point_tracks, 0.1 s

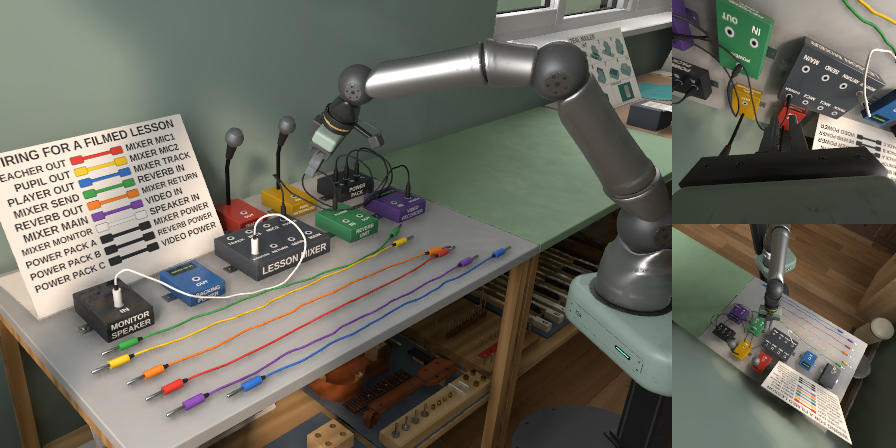R -48 -118 1416, -40 66 63, -35 53 -77, 13. Base. Camera 687, 3 -90 -43
0: (335.0, 124.6, 1.340)
1: (315.2, 163.8, 1.429)
2: (309.2, 171.1, 1.403)
base: (0.000, 0.000, 0.000)

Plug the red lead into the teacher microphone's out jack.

0: (343.4, 121.8, 1.328)
1: (327.8, 163.7, 1.418)
2: (323.7, 172.1, 1.392)
